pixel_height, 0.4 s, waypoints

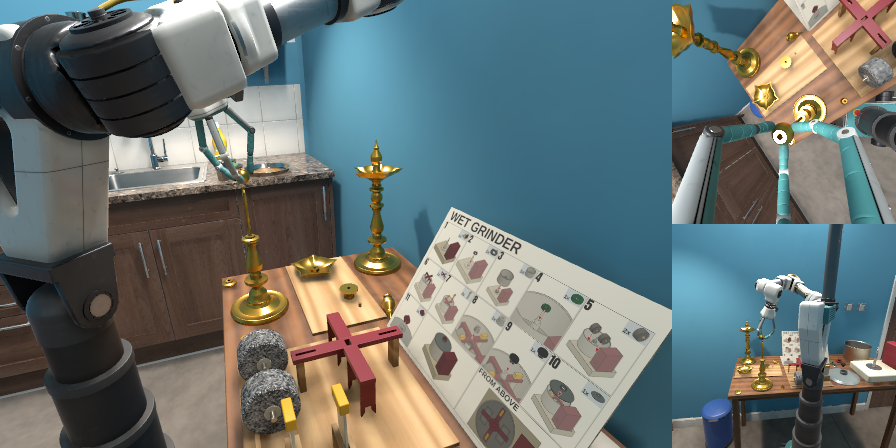R -218 166 785, 22 94 26, -73 34 -59, 28, tips 0 -22 198, 16 10 198, -18 10 199. Base. Camera 509, -2 35 94, 100 5 0

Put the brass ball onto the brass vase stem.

R240182327500500500485t500512497i484490494m517488493 B500500500
